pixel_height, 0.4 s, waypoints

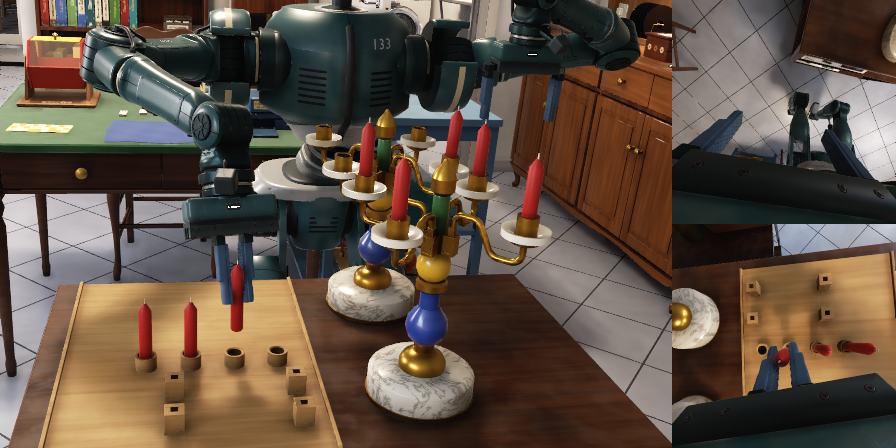R -94 436 865, 15 91 -39, -94 1 -35, 15. L 339 291 1342, 0 100 0, -98 0 -18, 110. Base. Camera 543, 2 36 93, 100 -7 0

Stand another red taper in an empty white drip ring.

R277177244501500499485 L516112252 B500500500
